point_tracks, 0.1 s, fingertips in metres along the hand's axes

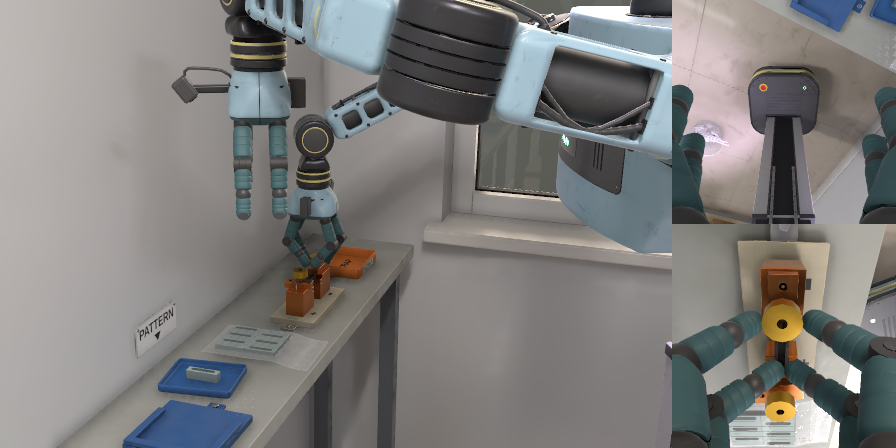R -40 61 1558, 0 95 31, 95 9 -28, 24, tips 18 -20 131, 19 19 131, -19 8 127, -19 -8 127. L -82 -37 967, 0 95 30, -8 -30 95, 112, tips 19 66 131, 19 -66 131, -19 -66 131, -19 66 131. Base. Camera 618, 1 -95 -30
0: (312.5, 192.1, 1.522)
1: (301.1, 255.9, 1.564)
2: (324.4, 258.5, 1.552)
3 thumb: (0.018, -0.020, 0.131)
4 index: (0.019, 0.019, 0.131)
5 middle: (-0.019, 0.008, 0.127)
6 ring: (-0.019, -0.008, 0.127)
10: (258.3, 79.7, 0.931)
11: (260.8, 174.1, 1.030)
12: (260.7, 205.9, 0.905)
13 thumb: (0.019, 0.066, 0.131)
14 index: (0.019, -0.066, 0.131)
15 middle: (-0.019, -0.066, 0.131)
16 ring: (-0.019, 0.066, 0.131)
base: (0.000, 0.000, 0.000)

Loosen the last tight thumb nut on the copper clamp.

0: (307.4, 191.1, 1.527)
1: (298.6, 252.1, 1.584)
2: (317.4, 260.2, 1.543)
3 thumb: (0.018, -0.026, 0.131)
4 index: (0.019, 0.024, 0.131)
5 middle: (-0.019, 0.020, 0.130)
6 ring: (-0.019, -0.020, 0.130)
10: (258.0, 79.9, 0.931)
11: (260.6, 174.2, 1.030)
12: (260.5, 206.1, 0.905)
